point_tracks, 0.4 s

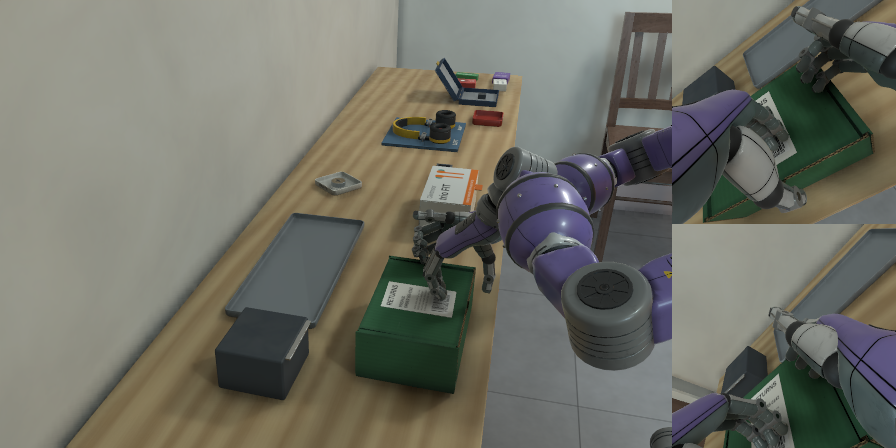R 172 52 1175, -56 56 -61, -77 -8 64, 0, tips 65 96 80, 23 80 105, 4 84 112, -14 78 106. L 210 100 1132, 16 89 42, 96 -4 -28, 56, tips 15 -13 125, 21 -86 125, 4 -82 125, -13 -82 122. Base. Camera 720, -1 -89 -46
0: (467.9, 214.5, 1.248)
1: (441.4, 254.2, 1.169)
2: (431.3, 252.9, 1.181)
3: (0.065, 0.096, 0.080)
4: (0.023, 0.080, 0.105)
5: (0.004, 0.084, 0.112)
6: (-0.014, 0.078, 0.106)
10: (457.0, 218.9, 1.081)
11: (487.4, 284.0, 1.121)
12: (440.2, 284.8, 1.143)
13: (0.015, -0.013, 0.125)
14: (0.021, -0.086, 0.125)
15: (0.004, -0.082, 0.125)
16: (-0.013, -0.082, 0.122)
base: (0.000, 0.000, 0.000)

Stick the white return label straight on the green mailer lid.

0: (467.8, 215.6, 1.249)
1: (441.3, 255.2, 1.170)
2: (431.2, 254.0, 1.183)
6: (-0.015, 0.080, 0.107)
10: (466.8, 222.3, 1.079)
11: (496.6, 287.3, 1.119)
12: (451.5, 288.5, 1.140)
13: (0.015, -0.012, 0.125)
14: (0.021, -0.079, 0.125)
15: (0.004, -0.081, 0.125)
16: (-0.012, -0.082, 0.122)
